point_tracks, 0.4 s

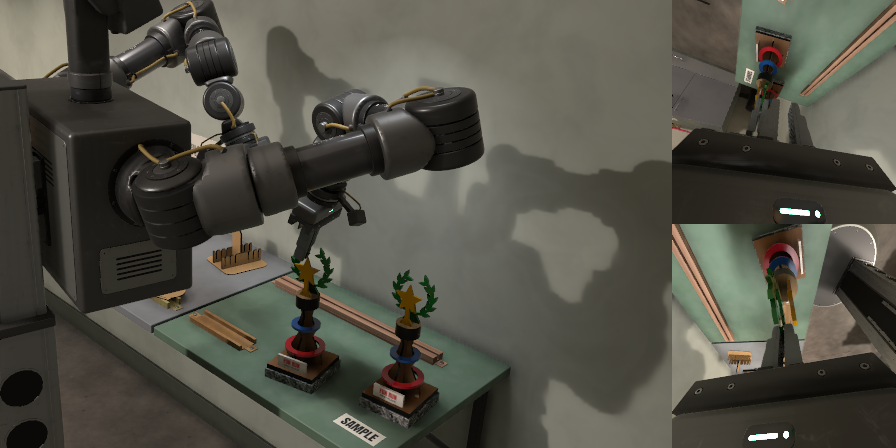R -62 52 1396, -31 81 49, -49 31 -82, 4. L -128 -40 1449, 40 91 10, 49 -30 82, 14. Base. Camera 817, 6 -93 -37
0: (320.9, 196.8, 1.337)
1: (304.6, 248.8, 1.406)
2: (297.8, 253.2, 1.386)
10: (242.1, 144.1, 1.437)
11: (272.7, 199.5, 1.463)
12: (262.8, 204.4, 1.435)
base: (0.000, 0.000, 0.000)

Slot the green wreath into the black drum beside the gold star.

0: (322.3, 197.3, 1.337)
1: (307.0, 247.9, 1.411)
2: (296.0, 254.8, 1.379)
10: (242.3, 144.1, 1.438)
11: (272.9, 199.6, 1.463)
12: (263.0, 204.4, 1.435)
